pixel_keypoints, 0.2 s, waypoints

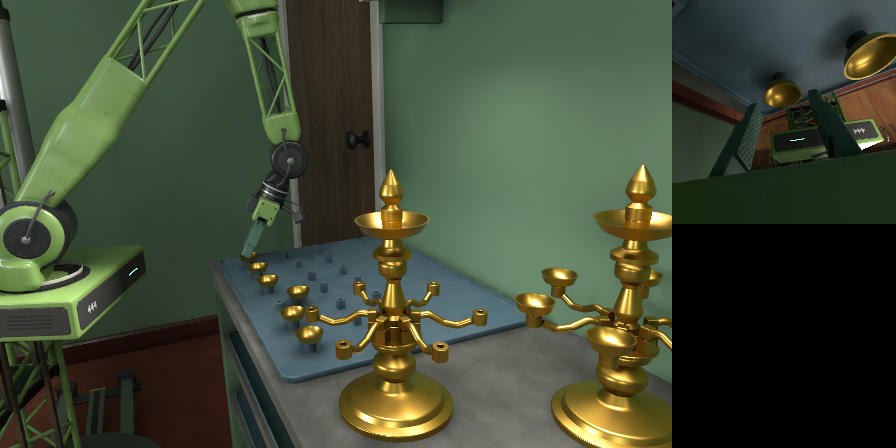R -211 63 1230, -42 89 17, 12 24 -96, 58. Base. Camera 1170, -5 -97 -25

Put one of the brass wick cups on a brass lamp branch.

R431479502413538502411553502 B500500500
